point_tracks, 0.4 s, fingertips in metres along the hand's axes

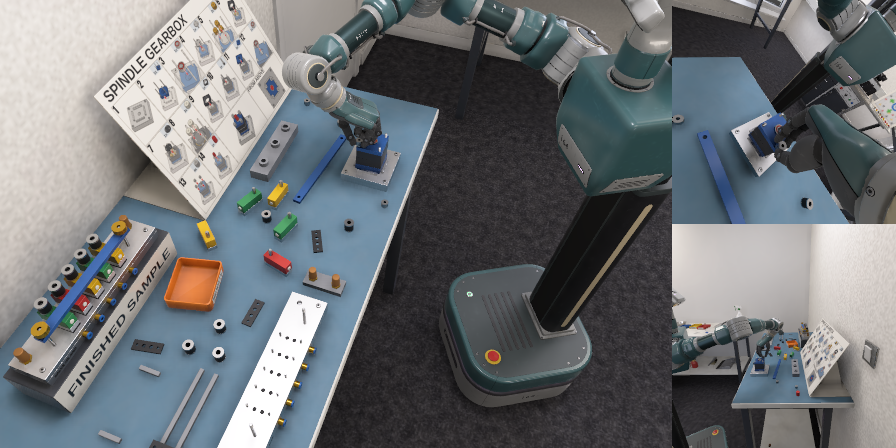R 48 -183 1164, 0 61 79, 99 -11 8, 7, tips 14 37 124, 24 58 126, 5 58 125, -10 43 56, -22 42 51. Base. Camera 915, 0 -61 -79
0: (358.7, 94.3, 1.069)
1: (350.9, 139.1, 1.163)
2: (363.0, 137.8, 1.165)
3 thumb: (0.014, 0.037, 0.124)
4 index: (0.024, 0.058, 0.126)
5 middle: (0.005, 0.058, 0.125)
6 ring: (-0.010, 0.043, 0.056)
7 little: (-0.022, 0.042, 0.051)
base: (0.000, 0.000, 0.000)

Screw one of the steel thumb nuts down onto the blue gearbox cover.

0: (358.2, 93.4, 1.070)
1: (353.7, 135.8, 1.169)
2: (360.2, 140.3, 1.160)
3 thumb: (0.017, 0.046, 0.121)
4 index: (0.023, 0.055, 0.124)
5 middle: (0.006, 0.052, 0.122)
